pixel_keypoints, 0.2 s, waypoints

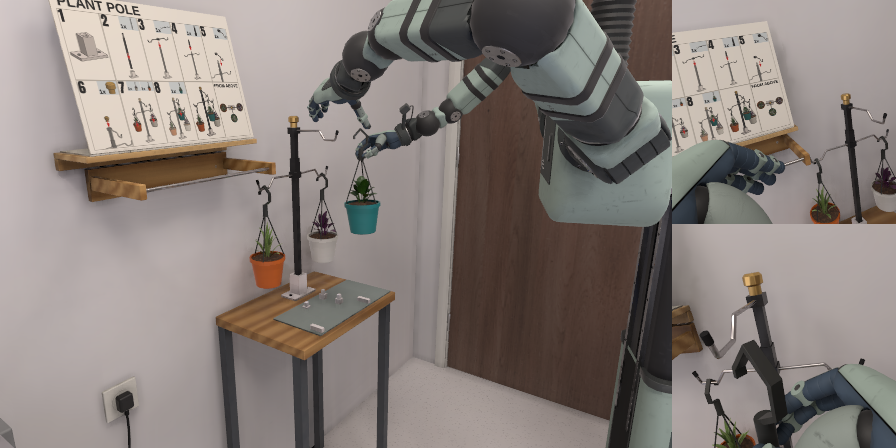R 72 -190 1356, -64 66 -39, -64 -19 74, 9, tips 14 28 104, 20 49 105, 6 49 105, -9 36 47. L 15 -199 910, 24 52 82, 80 37 -47, 81, tips 13 10 103, 18 -89 104, 3 -89 105, -11 -90 102. Base. Camera 1333, -1 -97 -26

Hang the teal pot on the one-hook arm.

R535352526520390517514389508t503517494i499493497m500492497r500500500 L491265500529350500486329500 B500500500
